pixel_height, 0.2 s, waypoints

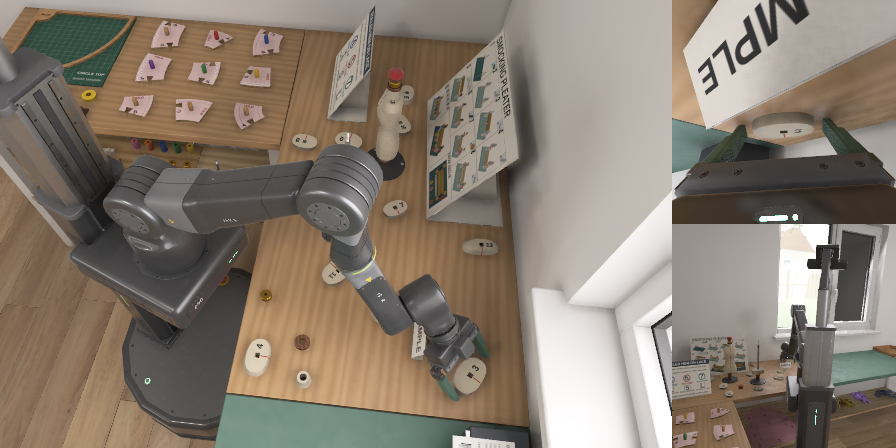R 291 1080 326, 49 77 -41, 64 0 77, 109. Base. Camera 1096, 1 84 54, 100 -1 0

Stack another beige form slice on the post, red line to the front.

R467372016500501500467 B500500500
